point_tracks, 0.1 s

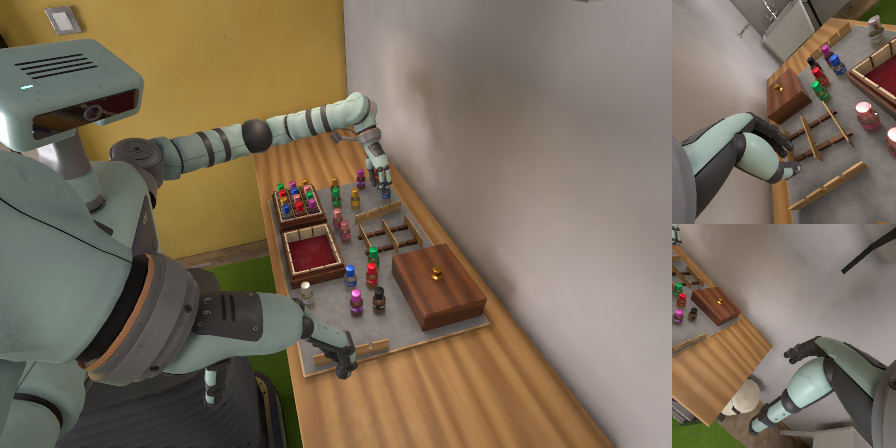R -45 119 278, 7 77 64, 96 -22 16, 81, tips 13 -10 103, 18 89 104, 3 90 105. L 112 -104 963, 7 77 63, -52 -51 68, 15, tips 12 -25 104, 18 -53 105, 4 -53 105. Base. Camera 685, -7 -77 -64
0: (240.5, 270.1, 0.201)
1: (211.4, 393.9, 0.270)
2: (338.6, 356.4, 0.286)
3: (0.013, -0.010, 0.103)
4: (0.018, 0.089, 0.104)
5: (0.003, 0.090, 0.105)
10: (376.7, 144.1, 0.887)
11: (372.6, 181.6, 0.975)
12: (380.4, 187.3, 0.951)
13: (0.012, -0.025, 0.104)
14: (0.018, -0.053, 0.105)
15: (0.004, -0.053, 0.105)
base: (0.000, 0.000, 0.000)

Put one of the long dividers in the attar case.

0: (240.9, 270.7, 0.201)
1: (211.6, 394.4, 0.270)
2: (338.8, 356.9, 0.286)
10: (377.0, 156.3, 0.925)
11: (373.2, 190.9, 1.014)
12: (379.7, 197.3, 0.989)
13: (0.012, -0.026, 0.104)
14: (0.018, -0.053, 0.106)
15: (0.004, -0.054, 0.105)
